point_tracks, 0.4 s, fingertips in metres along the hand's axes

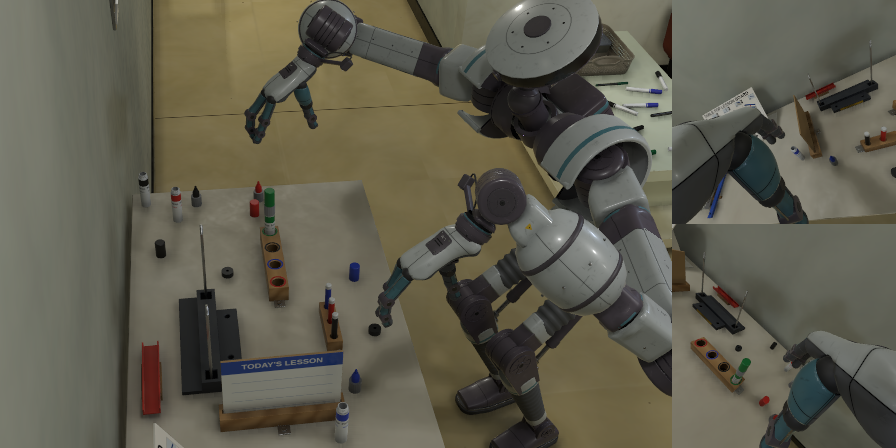R -120 -223 2082, -4 78 62, -91 23 -35, 119, tips 21 -14 152, 34 130 153, 9 130 155. L 151 141 1601, -4 78 62, 91 -23 35, 119, tips 22 14 152, 34 -129 154, 9 -130 154. Base. Camera 1384, 4 -78 -62
0: (283.5, 81.9, 2.007)
1: (310.9, 121.6, 2.106)
2: (255.3, 133.1, 2.058)
3 thumb: (0.021, -0.014, 0.152)
4 index: (0.034, 0.130, 0.153)
5 middle: (0.009, 0.130, 0.155)
10: (426.0, 250.6, 1.527)
11: (452.7, 291.8, 1.626)
12: (384.6, 312.0, 1.577)
13 thumb: (0.022, 0.014, 0.152)
14 index: (0.034, -0.129, 0.154)
15 middle: (0.009, -0.130, 0.154)
base: (0.000, 0.000, 0.000)

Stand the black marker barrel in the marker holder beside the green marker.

0: (276.3, 79.8, 2.008)
1: (301.9, 121.5, 2.101)
2: (249.4, 129.5, 2.062)
3 thumb: (0.021, -0.005, 0.153)
4 index: (0.034, 0.119, 0.155)
5 middle: (0.009, 0.121, 0.155)
10: (415.0, 245.8, 1.546)
11: (440.3, 289.1, 1.639)
12: (376.5, 304.2, 1.601)
13 thumb: (0.022, 0.005, 0.153)
14 index: (0.034, -0.117, 0.154)
15 middle: (0.009, -0.121, 0.154)
